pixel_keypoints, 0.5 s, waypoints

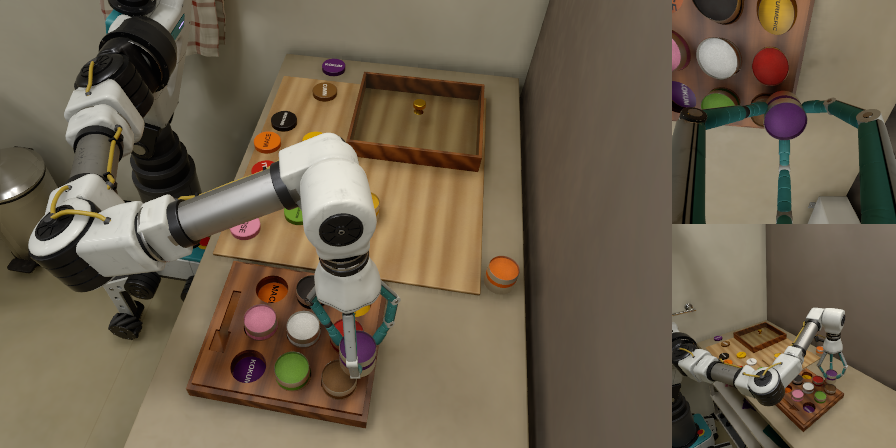R 30 181 825, 10 69 72, 84 33 -43, 47, tips 0 -29 199, 27 16 199, -26 16 199. Base. Camera 870, -1 -63 -78

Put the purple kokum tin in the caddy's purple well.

R389607519395667513422689521t500519495i474483491m525486492 B500500500
